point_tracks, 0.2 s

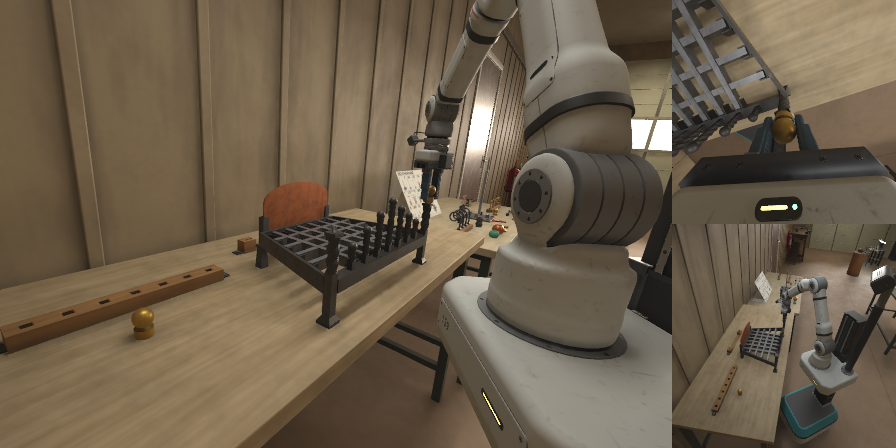R 258 -80 869, -7 96 25, 78 -10 61, 31. Base. Camera 329, 7 -96 -26
0: (434.8, 149.8, 0.839)
1: (422.5, 194.6, 0.854)
2: (433.6, 193.8, 0.885)
base: (0.000, 0.000, 0.000)

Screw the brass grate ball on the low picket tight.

0: (434.2, 149.8, 0.839)
1: (424.4, 194.0, 0.868)
2: (431.4, 194.3, 0.872)
